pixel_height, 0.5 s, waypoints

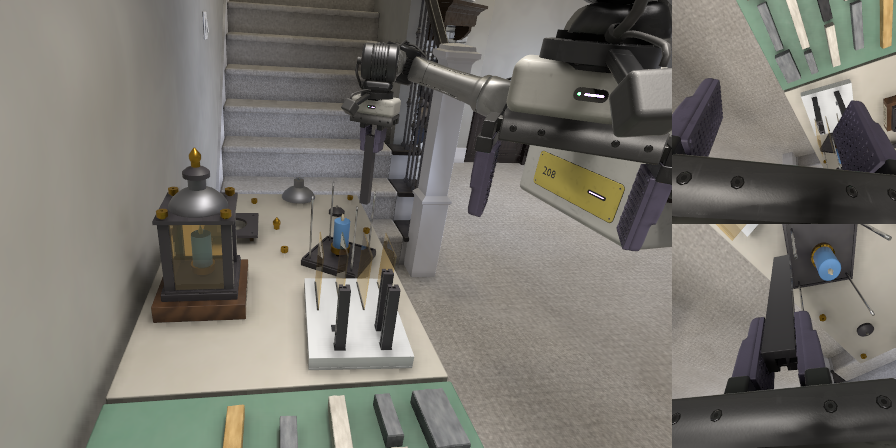R 97 255 954, 0 100 0, -90 0 43, 20. L 171 120 301, 0 100 0, -91 0 42, 94. Base. Camera 603, 3 43 90, 100 -7 0

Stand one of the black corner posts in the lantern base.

R363148334500500500491 L551208483 B500500500
